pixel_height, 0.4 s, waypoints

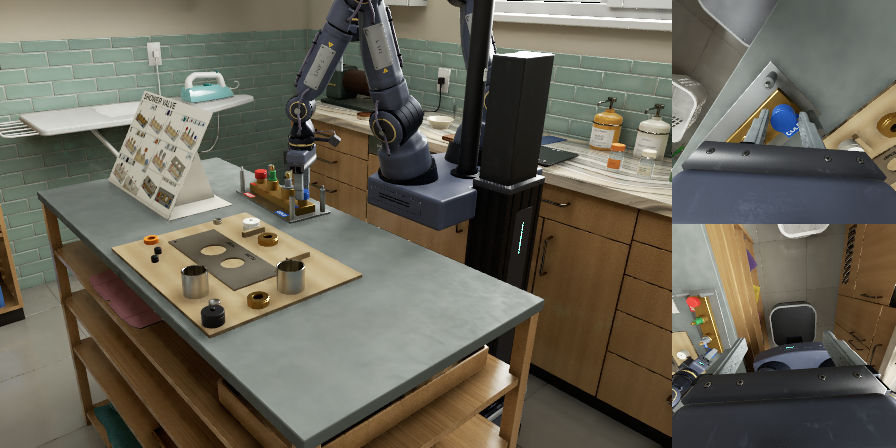R 59 217 1783, 0 100 0, 76 0 65, 110. L -83 498 1418, 0 100 0, -24 0 -97, 42. Base. Camera 563, 0 38 92, 100 -1 0

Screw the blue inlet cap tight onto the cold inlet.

R354065346500500500500 L301191065500452500500 B500500500
